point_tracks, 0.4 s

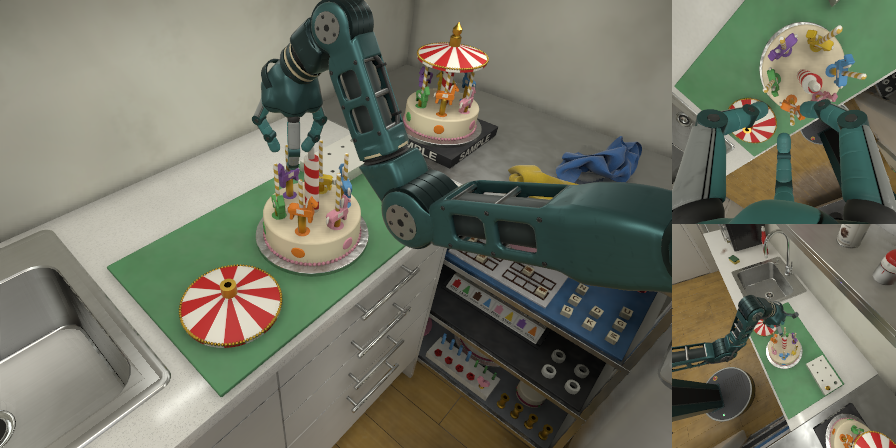R -77 -127 755, -8 67 74, 92 33 -20, 44, tips 0 -30 152, 26 15 152, -26 15 152. Base. Camera 654, 2 -75 -66
0: (291.0, 86.3, 0.666)
1: (273.7, 143.6, 0.761)
2: (307.2, 154.8, 0.748)
3: (0.000, -0.030, 0.152)
4: (0.026, 0.015, 0.152)
5: (-0.026, 0.015, 0.152)
base: (0.000, 0.000, 0.000)

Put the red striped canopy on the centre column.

0: (242.2, 134.8, 0.633)
1: (229.8, 196.1, 0.717)
2: (268.9, 199.0, 0.717)
